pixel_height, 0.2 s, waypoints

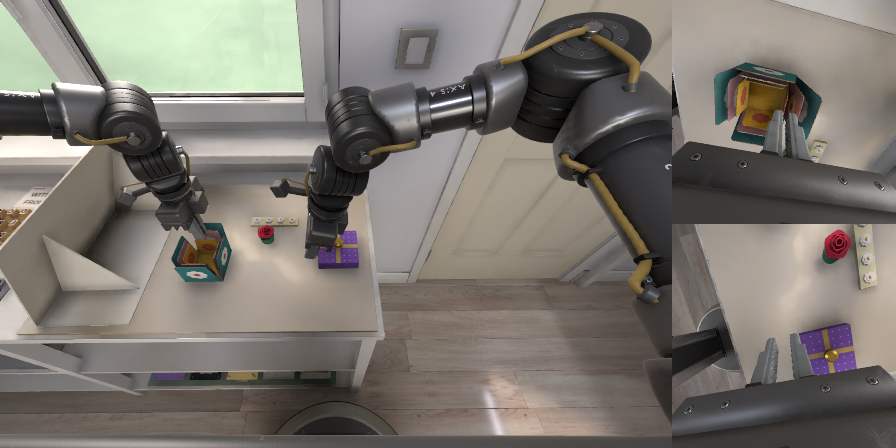R -51 471 329, -27 96 0, 0 0 100, 18. L -313 501 395, 0 100 0, -2 0 100, 6. Base. Head 0 50. Camera 602, 0 77 64, 100 0 0

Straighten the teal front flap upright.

R310247131 L194223129500500500502 E499500
